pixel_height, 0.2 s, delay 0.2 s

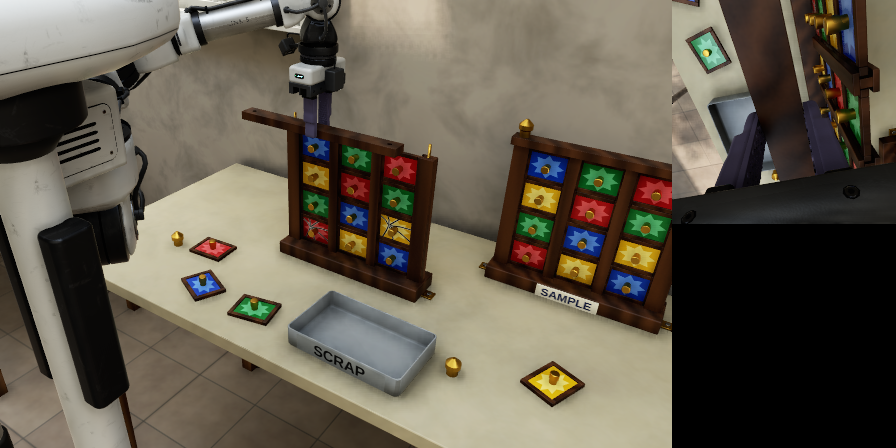R -26 365 1018, 0 100 0, 54 0 84, 31. Base. Camera 697, 1 49 87, 100 -2 0

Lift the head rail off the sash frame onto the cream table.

R272154265500484500469 B500500500
